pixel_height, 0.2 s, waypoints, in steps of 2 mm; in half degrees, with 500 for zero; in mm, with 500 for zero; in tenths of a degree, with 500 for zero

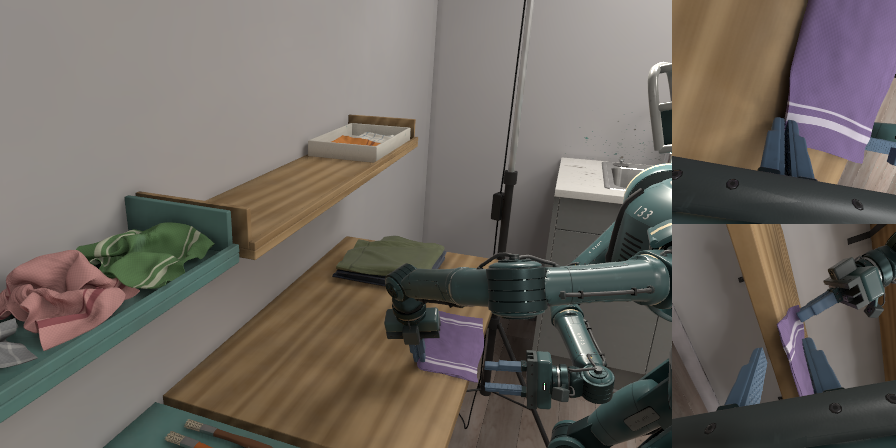R 337 705 1017, -96 11 26, -9 -99 8, 40. L 190 684 1065, 23 95 21, 95 -18 -25, 3. Base. Camera 1509, 0 33 94, 100 -1 0

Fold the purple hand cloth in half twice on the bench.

R484377401504501502496 L418354412500500500503
